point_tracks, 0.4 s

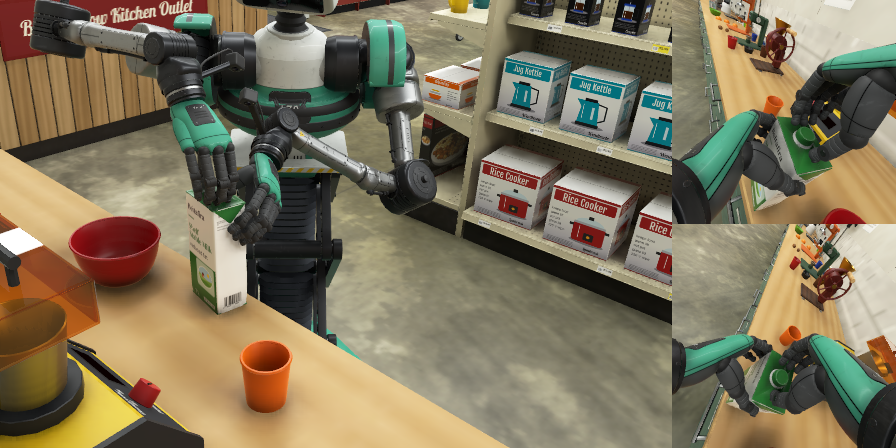R -188 -55 1056, -5 88 47, 58 41 -70, 41, tips 14 18 124, 21 73 125, 4 74 126, -13 74 122, -28 76 109. L -183 -11 1086, -71 66 -25, -62 -41 67, 82, tips 15 4 125, 21 -93 125, 5 -93 125, -12 -94 121, -28 -87 109. Camera 670, 5 -88 -48
0: (211.6, 114.2, 1.000)
1: (205.7, 180.4, 1.078)
2: (223.8, 195.0, 1.035)
3: (0.014, 0.018, 0.124)
4: (0.021, 0.073, 0.125)
5: (0.004, 0.074, 0.126)
6: (-0.013, 0.074, 0.122)
7: (-0.028, 0.076, 0.109)
10: (275.5, 168.2, 1.115)
11: (205.4, 203.7, 1.120)
12: (237.7, 229.4, 1.051)
13: (0.015, 0.004, 0.125)
14: (0.021, -0.093, 0.125)
15: (0.005, -0.093, 0.125)
16: (-0.012, -0.094, 0.121)
17: (-0.028, -0.087, 0.109)

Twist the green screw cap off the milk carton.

0: (212.1, 114.8, 0.999)
1: (208.0, 180.8, 1.078)
2: (222.3, 195.8, 1.033)
3: (0.015, 0.019, 0.124)
4: (0.021, 0.073, 0.126)
7: (-0.028, 0.077, 0.109)
10: (275.2, 170.8, 1.117)
11: (207.7, 208.5, 1.117)
12: (235.3, 230.4, 1.058)
13: (0.008, -0.040, 0.123)
14: (0.020, -0.066, 0.124)
15: (0.005, -0.074, 0.123)
16: (-0.012, -0.085, 0.122)
17: (-0.027, -0.087, 0.109)
